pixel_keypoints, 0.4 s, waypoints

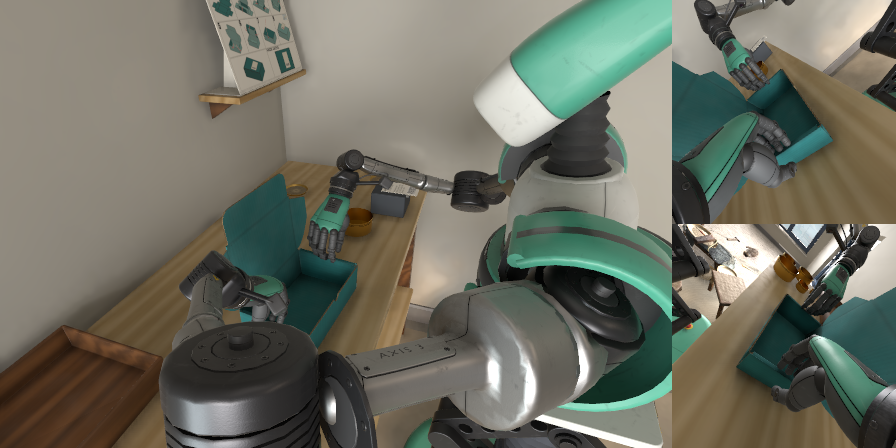R -4 68 926, -3 86 51, -44 45 -78, 26, tips 15 26 124, 22 68 126, 4 66 123, -13 68 122, -27 70 109. L -122 191 724, 1 83 55, -43 50 -75, 25, tips 15 -26 124, 21 -67 125, 4 -66 123, -12 -68 121, -27 -69 109. Base. Camera 628, -1 -85 -52

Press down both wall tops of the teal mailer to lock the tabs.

R498479507503534511493551506t500500499i499498499m499504506r500500500l500500500 L428582508428669500442641507t500500500i500499501m500495504r500500500l500501500
